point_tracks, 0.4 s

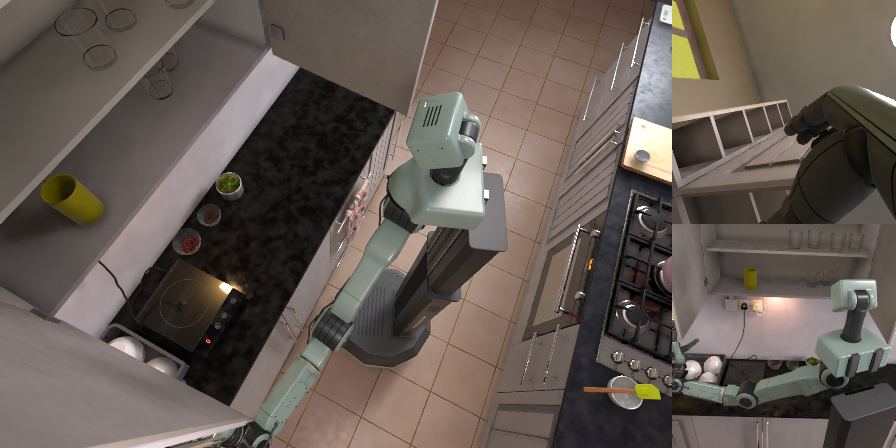R -378 400 861, -62 -78 -2, -10 10 -99, 115, tips 19 -13 147, 27 125 149, 5 126 150, -16 126 145. Camera 1577, 0 -42 -91
0: (200.2, 442.4, 0.863)
1: (181.3, 385.6, 0.928)
2: (149.2, 419.4, 0.794)
3: (0.019, -0.013, 0.147)
4: (0.027, 0.125, 0.149)
5: (0.005, 0.126, 0.150)
6: (-0.016, 0.126, 0.145)

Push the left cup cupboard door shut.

0: (199.1, 450.2, 0.823)
1: (183.4, 386.9, 0.881)
2: (149.9, 425.5, 0.748)
3: (0.019, -0.013, 0.148)
